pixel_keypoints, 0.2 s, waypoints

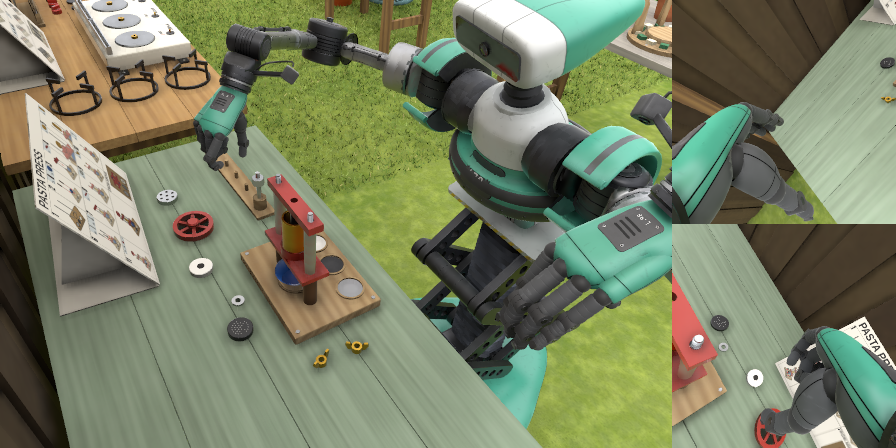R -204 -118 999, -5 74 67, -49 57 -66, 38, tips 15 5 123, 16 74 108, 6 43 75, -10 40 66, -21 39 60. L 227 85 525, -3 74 67, 97 -13 19, 96, tips 15 12 123, 21 -106 124, 4 -106 125, -13 -107 122, -28 -104 102. Base. Camera 1592, 3 -74 -67

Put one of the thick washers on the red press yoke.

R380340549392410542380429548t500511484i500499500m500500500r500500499l500500500 B500500500
